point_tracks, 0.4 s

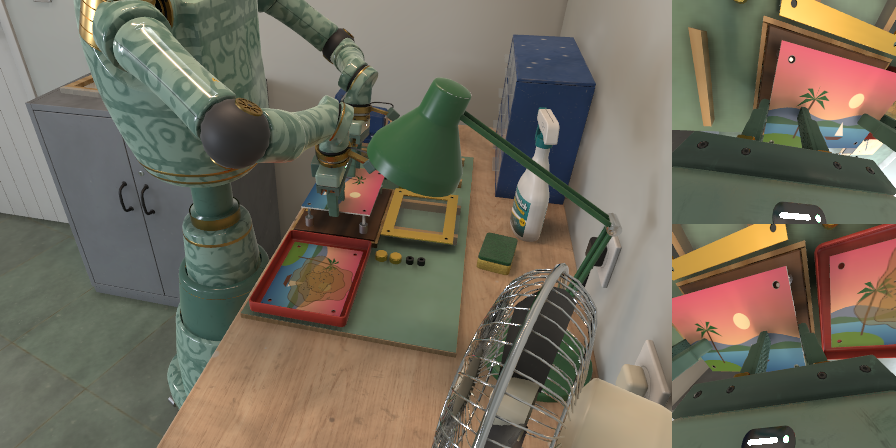R 2 -45 1084, 5 70 71, -25 70 -67, 41. L 42 -132 1215, -4 93 38, -25 36 -90, 41. Base. Camera 1534, -1 -83 -56
0: (332.9, 157.6, 0.998)
1: (339.4, 192.6, 1.104)
2: (332.3, 211.7, 1.063)
10: (355.1, 117.5, 1.169)
11: (349.6, 171.2, 1.187)
12: (355.2, 164.6, 1.242)
base: (0.000, 0.000, 0.000)

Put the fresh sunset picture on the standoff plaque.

0: (332.9, 160.0, 1.002)
1: (339.4, 194.4, 1.108)
2: (332.4, 213.5, 1.068)
10: (354.6, 120.1, 1.172)
11: (349.1, 173.6, 1.189)
12: (354.6, 167.2, 1.243)
